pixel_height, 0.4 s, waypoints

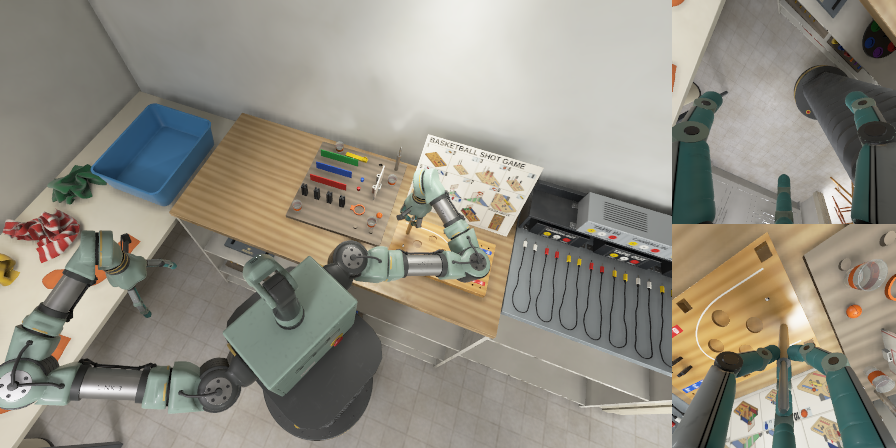R 280 1145 654, 0 100 0, -17 0 99, 10, tips 0 -14 146, 11 6 146, -10 6 146. L -525 949 334, 0 100 0, 71 0 71, 142, tips 0 82 147, 71 -41 147, -71 -41 147. Base. Camera 1277, 0 87 49, 100 0 0

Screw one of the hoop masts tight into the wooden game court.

R412219132500500500507t500496500i502502500m497502500 L146284329500500500500 B500500500
